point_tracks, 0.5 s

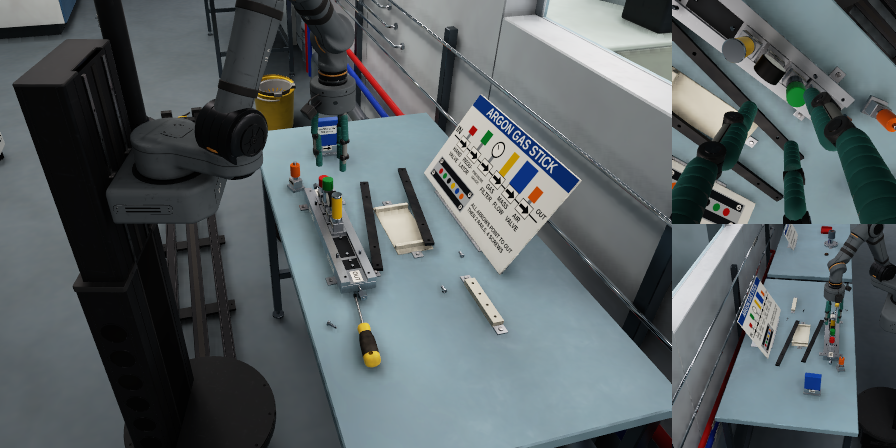R -5 -154 1341, 1 80 60, -99 7 -8, 55. Base. Camera 846, 0 -81 -59
0: (332.4, 112.5, 1.270)
1: (348.4, 157.7, 1.344)
2: (317.5, 159.6, 1.338)
base: (0.000, 0.000, 0.000)

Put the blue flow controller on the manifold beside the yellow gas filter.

0: (328.5, 92.0, 1.389)
1: (340.4, 130.1, 1.483)
2: (317.4, 140.6, 1.438)
